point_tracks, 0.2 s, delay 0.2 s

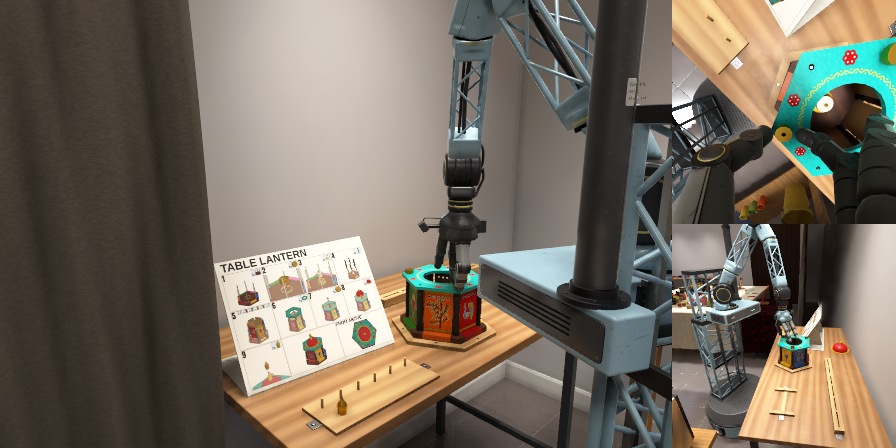R 309 138 1201, 2 98 21, 4 -21 98, 30, tips 0 -27 176, 30 112 168, 0 26 178, -30 106 170. Base. Camera 1377, -2 -98 -21
0: (458.1, 231.4, 1.176)
1: (458.3, 280.4, 1.177)
2: (454.2, 274.1, 1.226)
3: (0.000, -0.027, 0.176)
4: (0.030, 0.112, 0.168)
5: (0.000, 0.026, 0.178)
6: (-0.030, 0.106, 0.170)
base: (0.000, 0.000, 0.000)

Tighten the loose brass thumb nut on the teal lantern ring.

0: (458.3, 232.1, 1.176)
1: (465.8, 279.9, 1.185)
2: (447.6, 275.8, 1.219)
3: (0.000, -0.028, 0.175)
4: (0.030, 0.125, 0.157)
5: (0.000, 0.027, 0.178)
6: (-0.030, 0.124, 0.157)
